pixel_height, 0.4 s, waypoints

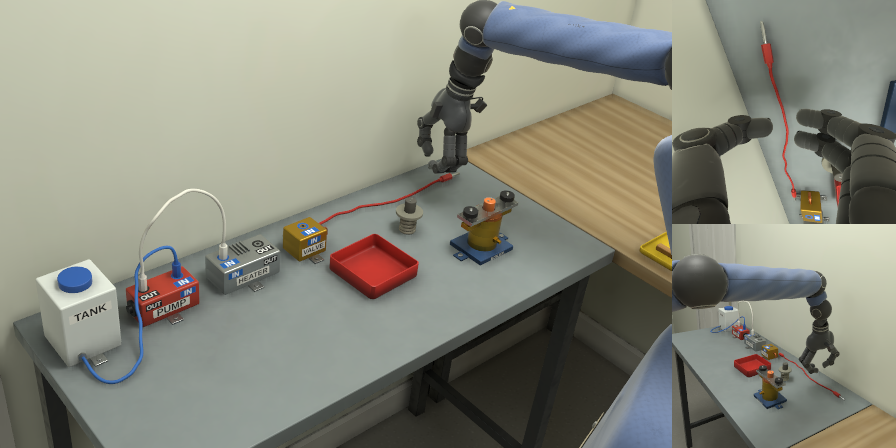R 273 978 1696, -19 98 8, 40 15 -90, 26, tips 0 -25 158, 15 24 160, -15 24 160. Base. Camera 1072, 3 56 82, 100 -6 0

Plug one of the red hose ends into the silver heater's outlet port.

R446168037501479467499i500500500m500500500 B500500500
